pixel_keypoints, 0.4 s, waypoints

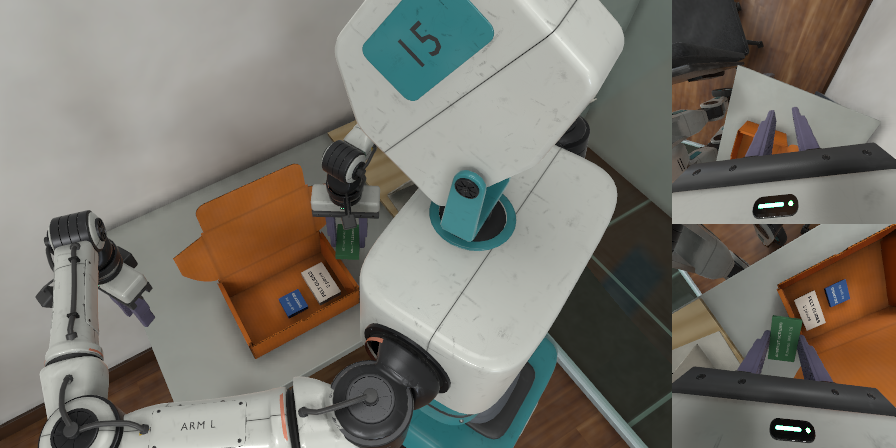R 26 34 1155, 5 55 83, -100 -3 8, 49. L -359 162 981, 4 57 82, -86 -40 31, 31. Base. Camera 1847, -4 -56 -82

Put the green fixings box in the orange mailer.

R439518480460558487434571475 L279584500293622500314641500 B500500500
